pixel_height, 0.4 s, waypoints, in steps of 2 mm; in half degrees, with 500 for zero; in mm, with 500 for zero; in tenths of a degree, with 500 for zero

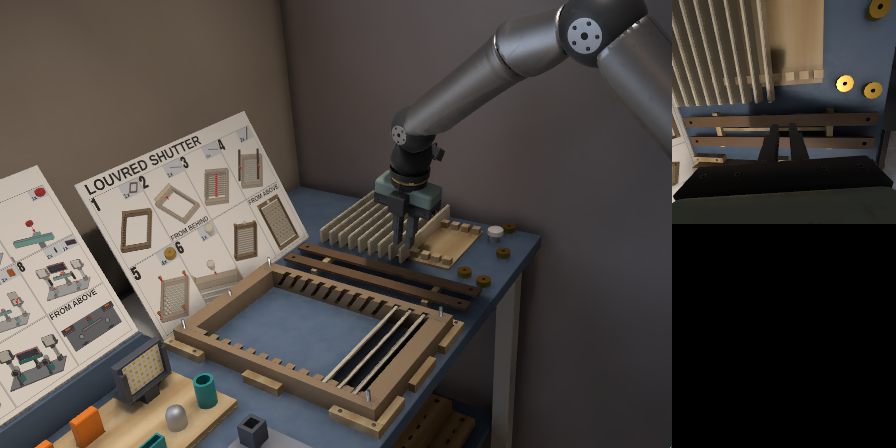R 81 574 1062, -9 99 12, 83 14 -54, 14. Base. Camera 1459, -3 45 89, 100 8 0

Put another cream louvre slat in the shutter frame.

R414218438486501489500
